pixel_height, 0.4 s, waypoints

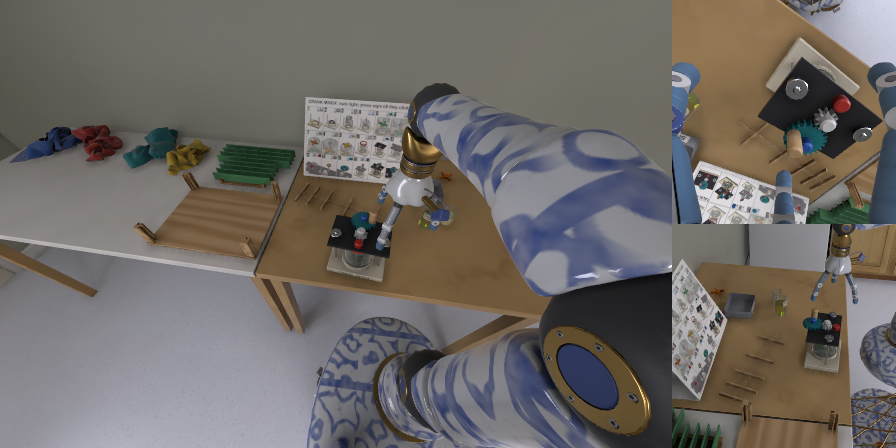R 146 402 338, 0 100 0, -99 0 14, 142, tips 0 -81 147, 70 40 147, -70 40 147. Base. Camera 624, 0 77 64, 100 0 0

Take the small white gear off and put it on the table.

R369216217500518501470t500515500i483490500m517490500
